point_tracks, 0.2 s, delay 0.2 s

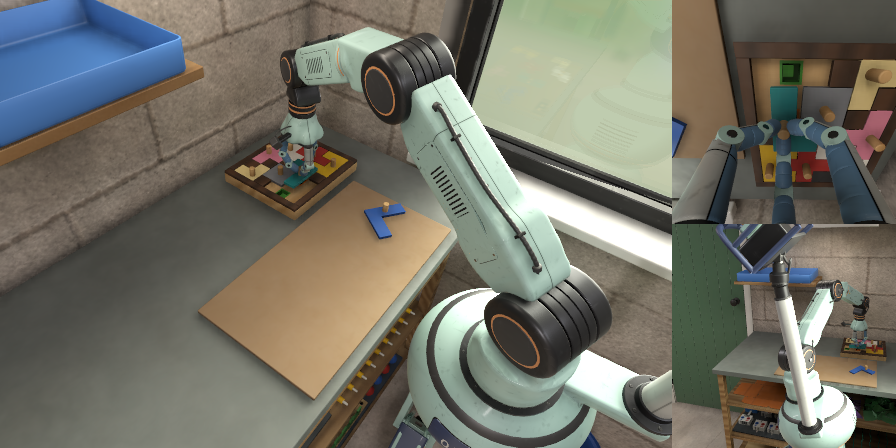R -83 -134 1092, -6 72 69, -42 -65 64, 8, tips 0 -12 146, 10 6 146, -10 5 146. Base. Camera 737, 7 -72 -69
0: (301.1, 123.1, 1.009)
1: (302.7, 170.2, 1.083)
2: (298.4, 163.5, 1.101)
3: (0.000, -0.012, 0.146)
4: (0.010, 0.006, 0.146)
5: (-0.010, 0.005, 0.146)
base: (0.000, 0.000, 0.000)

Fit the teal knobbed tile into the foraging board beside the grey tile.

0: (299.2, 124.2, 1.019)
1: (300.1, 169.7, 1.096)
2: (297.2, 164.9, 1.109)
3: (0.000, 0.002, 0.138)
4: (-0.008, -0.004, 0.134)
5: (0.009, -0.005, 0.133)
